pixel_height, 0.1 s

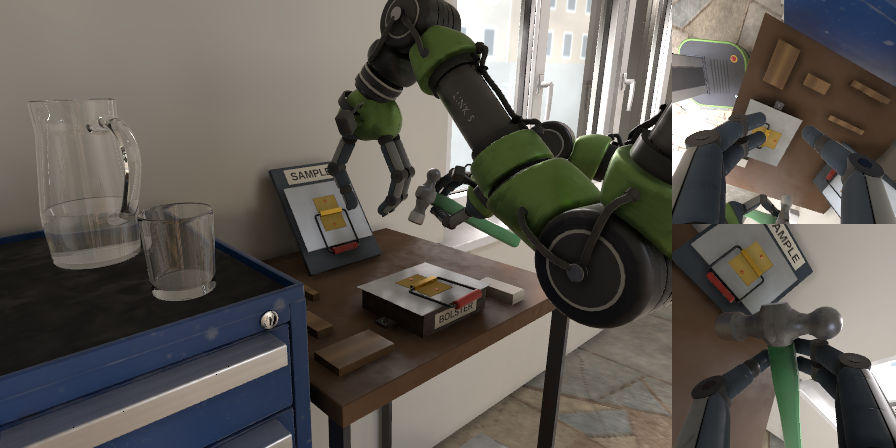R 196 219 914, -54 29 79, 28 -82 50, 19, tips 0 -19 144, 12 16 144, -12 17 145. L 43 156 660, 0 100 0, -85 0 53, 39, tips 0 29 146, 12 -28 147, -12 -27 146. Base. Camera 360, -1 28 96, 100 2 0

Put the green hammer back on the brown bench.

R445203124478518489485t500527487i500481491m500478490 L368200204t500500500i500501500m500500500 B500500500
